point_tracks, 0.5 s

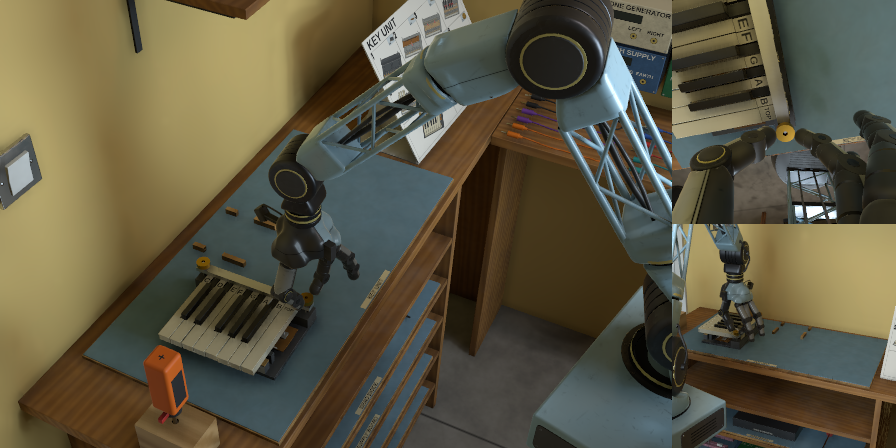R -53 120 1563, 0 74 67, 65 -51 56, 23, tips 0 -22 175, 30 94 176, 0 24 179, -30 95 176. Camera 1223, 0 -75 -67
0: (303.0, 241.4, 1.483)
1: (296.4, 298.0, 1.551)
2: (312.7, 284.6, 1.575)
3: (0.000, -0.022, 0.175)
4: (0.030, 0.094, 0.176)
5: (0.000, 0.024, 0.179)
6: (-0.030, 0.095, 0.176)

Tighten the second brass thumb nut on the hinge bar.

0: (302.8, 241.0, 1.483)
1: (307.6, 302.1, 1.544)
2: (301.6, 279.9, 1.584)
3: (0.000, -0.030, 0.176)
4: (0.030, 0.121, 0.160)
5: (0.000, 0.028, 0.178)
6: (-0.030, 0.121, 0.160)
